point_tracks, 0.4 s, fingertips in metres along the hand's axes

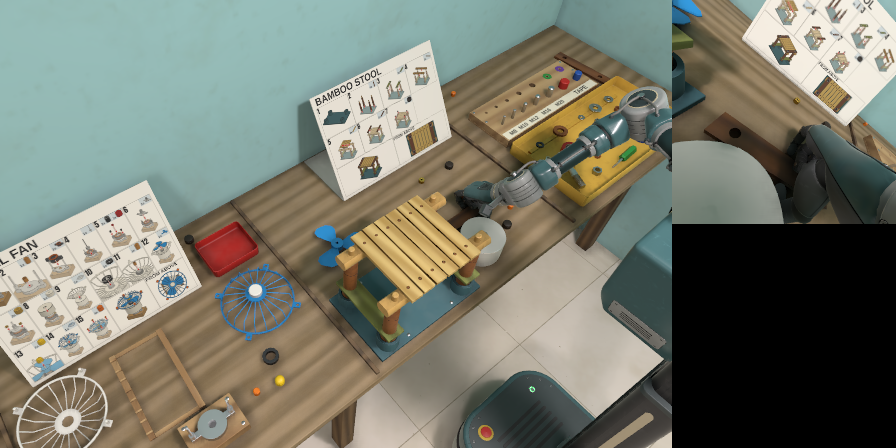R 369 -25 1511, -1 61 79, -62 -63 47, 27, tips 16 18 106, 16 76 107, 6 43 74, -10 40 66, -22 39 60. Base. Camera 1181, 0 -61 -80
0: (478.5, 185.1, 1.415)
1: (475.2, 219.4, 1.499)
2: (462.7, 208.8, 1.522)
3 thumb: (0.016, 0.018, 0.106)
4 index: (0.016, 0.076, 0.107)
5 middle: (0.006, 0.043, 0.074)
6 ring: (-0.010, 0.040, 0.066)
7 little: (-0.022, 0.039, 0.060)
base: (0.000, 0.000, 0.000)

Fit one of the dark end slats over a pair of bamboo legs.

0: (478.6, 184.6, 1.415)
1: (474.5, 218.3, 1.500)
2: (463.6, 209.1, 1.519)
3 thumb: (0.017, 0.019, 0.106)
4 index: (0.017, 0.070, 0.108)
7 little: (-0.021, 0.040, 0.060)
